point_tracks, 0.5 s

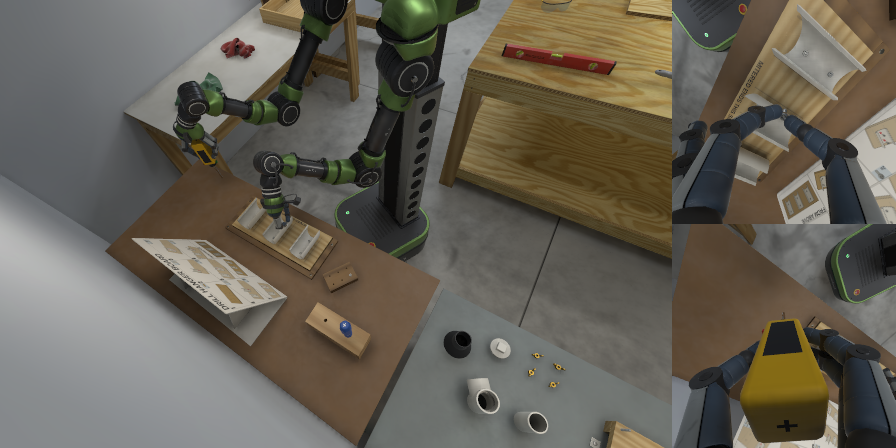R -471 -252 1160, 12 50 86, 99 -15 -5, 35, tips 0 -26 144, 12 26 146, -12 27 146. L -182 -8 1121, 11 51 85, -5 86 -50, 42, tips 0 9 145, 12 -10 147, -12 -90 139. Base. Camera 1907, -11 -50 -86
0: (187.4, 128.2, 1.057)
1: (197.3, 154.4, 1.162)
2: (212.0, 151.8, 1.159)
3: (0.000, -0.026, 0.144)
4: (0.012, 0.026, 0.146)
5: (-0.012, 0.027, 0.146)
10: (273.2, 201.2, 1.018)
11: (281.6, 228.3, 1.105)
12: (283.9, 213.2, 1.136)
13: (0.000, 0.009, 0.145)
14: (0.012, -0.010, 0.147)
15: (-0.012, -0.090, 0.139)
base: (0.000, 0.000, 0.000)

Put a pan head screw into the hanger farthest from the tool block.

0: (187.3, 127.9, 1.056)
1: (199.2, 153.8, 1.160)
2: (209.9, 151.9, 1.158)
3: (0.000, 0.006, 0.131)
4: (0.012, -0.002, 0.135)
5: (-0.012, -0.001, 0.136)
10: (240.9, 182.6, 1.074)
11: (251.2, 207.9, 1.165)
12: (254.3, 197.3, 1.188)
13: (0.000, 0.006, 0.144)
14: (0.012, -0.006, 0.145)
